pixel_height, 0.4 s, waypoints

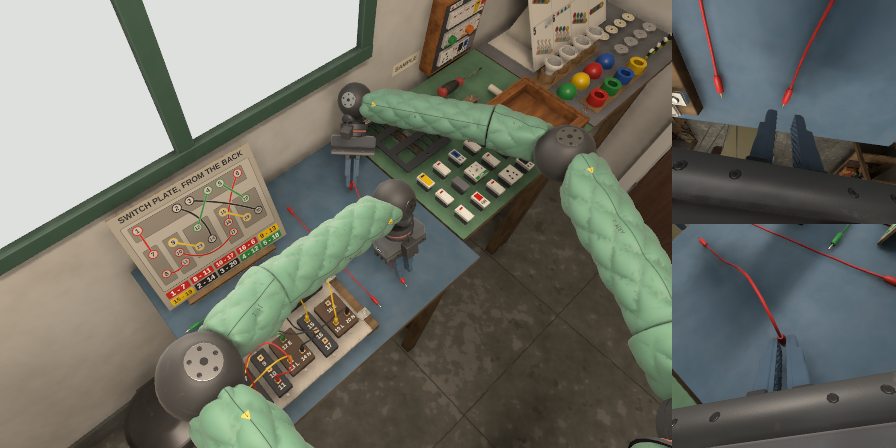R 59 986 724, -2 71 -71, -100 0 3, 7. L 175 973 467, 21 94 -28, 81 0 58, 17. Base. Camera 1028, 2 86 52, 100 -2 0

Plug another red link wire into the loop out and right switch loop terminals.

R351182043500500500493 L403268057500500500500 B500500500
